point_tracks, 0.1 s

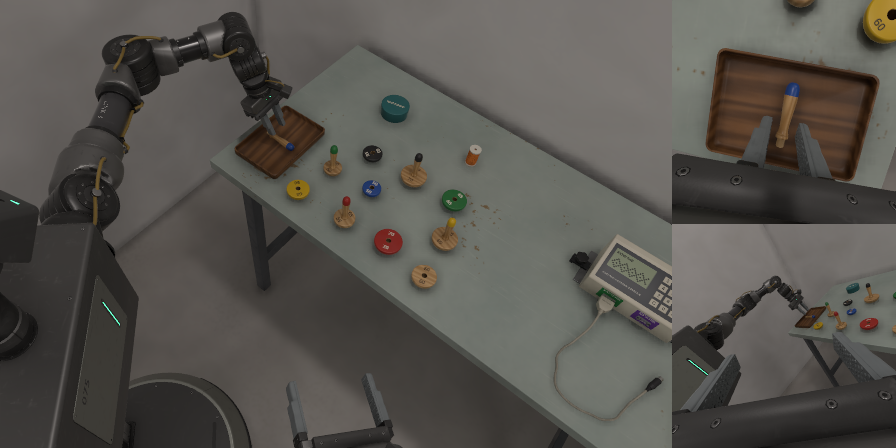R -6 237 769, -26 -75 61, 91 3 42, 110. L -161 -263 1421, 24 58 77, -63 70 -33, 29. Camera 1120, 5 -54 -84
0: (354.3, 472.1, 0.696)
1: (288.5, 391.3, 0.742)
2: (370.1, 382.1, 0.797)
10: (259.3, 90.0, 1.328)
11: (268.9, 130.7, 1.412)
12: (281.1, 119.0, 1.429)

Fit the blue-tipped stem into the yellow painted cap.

0: (354.5, 471.7, 0.696)
1: (288.7, 391.0, 0.742)
2: (370.3, 381.8, 0.797)
10: (261.1, 98.0, 1.348)
11: (270.5, 137.7, 1.433)
12: (282.5, 126.0, 1.449)
